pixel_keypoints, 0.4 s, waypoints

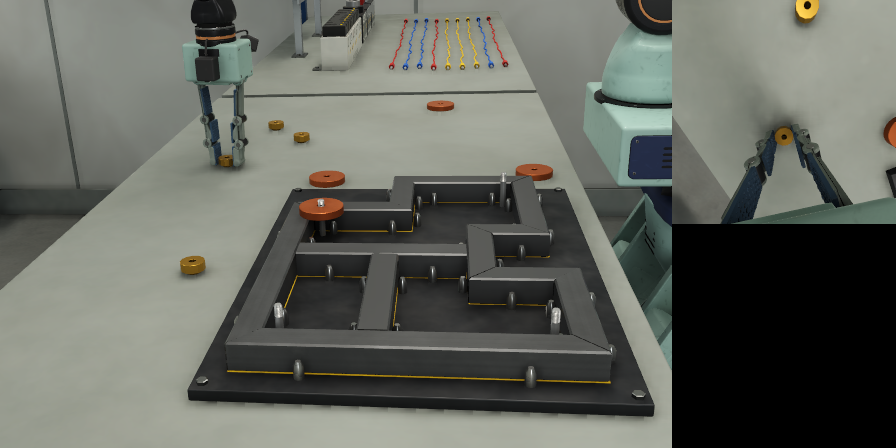R -183 -121 1337, 4 93 37, 95 7 -29, 29. Base. Camera 1251, -5 -93 -37

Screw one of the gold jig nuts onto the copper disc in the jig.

R388223451388337449401337458 B500500500
